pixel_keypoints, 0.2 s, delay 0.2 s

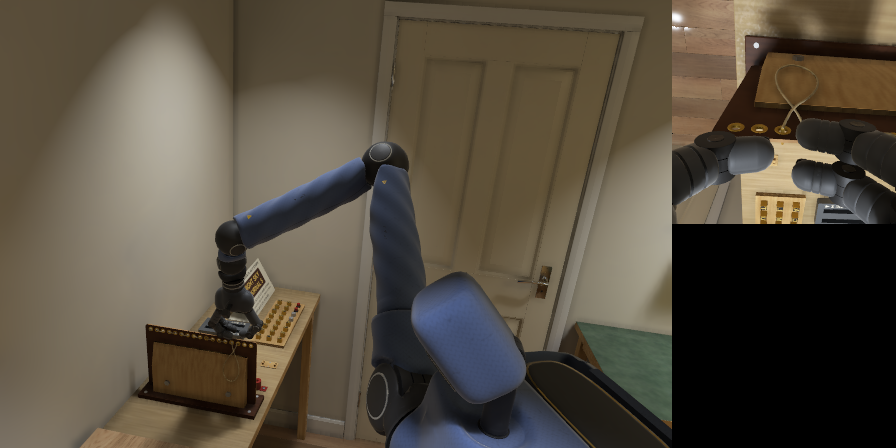R -291 328 1461, -4 87 49, -98 -13 14, 12, tips 0 -18 158, 15 17 160, -15 16 160. Base. Camera 1073, 7 -94 -33

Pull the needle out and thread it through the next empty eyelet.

R405603531406660508399659507t500500500i500499500m500500500 B500500500
